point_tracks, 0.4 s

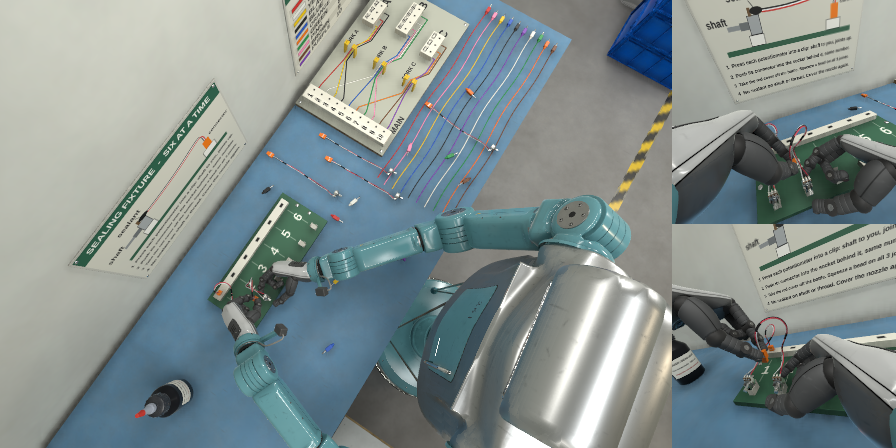R -171 185 1084, -53 77 36, -79 -60 11, 18, tips 15 24 124, 15 71 125, 6 43 73. L -204 186 1032, 21 -26 94, 87 48 -6, 0, tips 15 -36 124, 16 -53 126, 7 -45 62. Base. Camera 1139, 0 -20 -98
0: (291.5, 260.8, 1.040)
1: (274.4, 299.7, 1.082)
2: (262.9, 290.6, 1.086)
3: (0.015, 0.024, 0.124)
4: (0.015, 0.071, 0.125)
5: (0.006, 0.043, 0.073)
10: (229.7, 323.1, 0.919)
11: (255.2, 301.1, 1.031)
12: (248.2, 297.1, 1.032)
13: (0.015, -0.036, 0.124)
14: (0.016, -0.053, 0.126)
15: (0.007, -0.045, 0.062)
base: (0.000, 0.000, 0.000)

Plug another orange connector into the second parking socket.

0: (295.1, 254.8, 1.034)
1: (277.9, 294.3, 1.076)
2: (266.0, 284.9, 1.080)
3: (0.015, 0.023, 0.125)
4: (0.015, 0.071, 0.126)
5: (0.006, 0.044, 0.075)
10: (205.0, 309.4, 0.925)
11: (233.1, 289.1, 1.037)
12: (226.0, 285.1, 1.038)
13: (0.017, -0.052, 0.119)
14: (0.019, -0.037, 0.120)
